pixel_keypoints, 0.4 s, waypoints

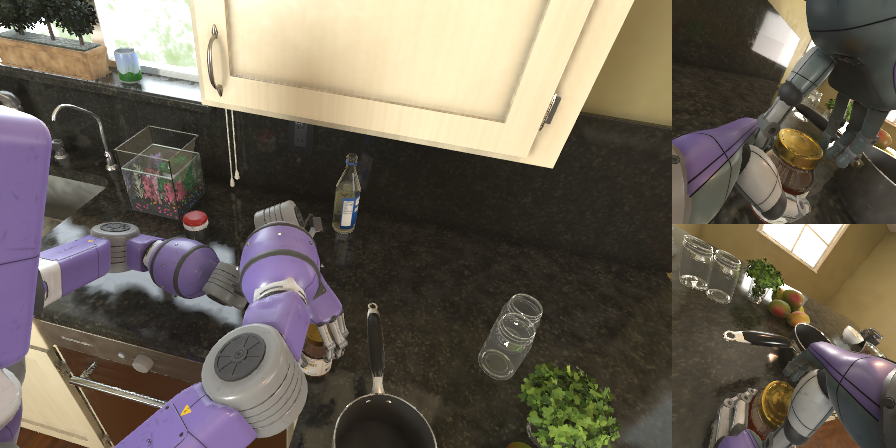R -29 200 754, -8 78 62, 68 50 -54, 88, tips 15 -6 124, 21 98 125, 4 98 125, -13 97 122. L -34 247 786, 46 87 -20, -81 31 -50, 59, tips 22 -9 124, 21 -82 125, 3 -83 125, -13 -81 122. Camera 726, 9 -78 -62

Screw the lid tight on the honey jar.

R488592500466632498502685503t499501500i500501500m500500500r500501500 L455605499467700503495677494t497467494i499518498m501509498r500504500
